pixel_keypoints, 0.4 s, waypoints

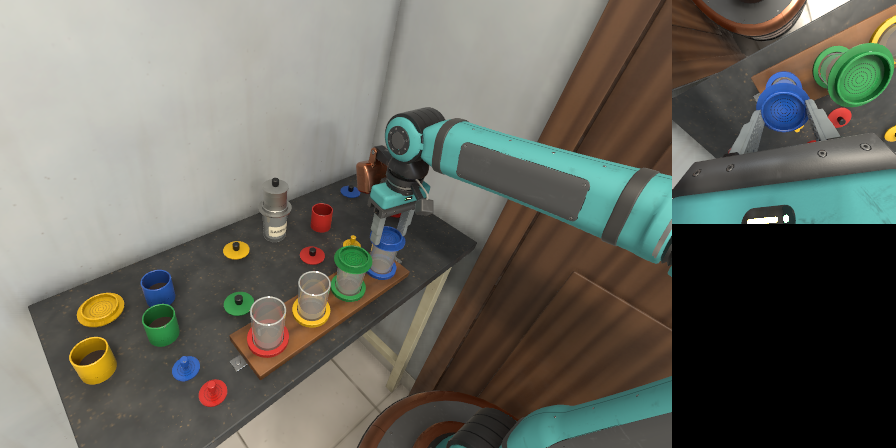R 111 20 774, -12 76 63, -85 25 -46, 58. Camera 613, 12 -76 -63

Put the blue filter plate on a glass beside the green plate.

R564443502564508499538521505
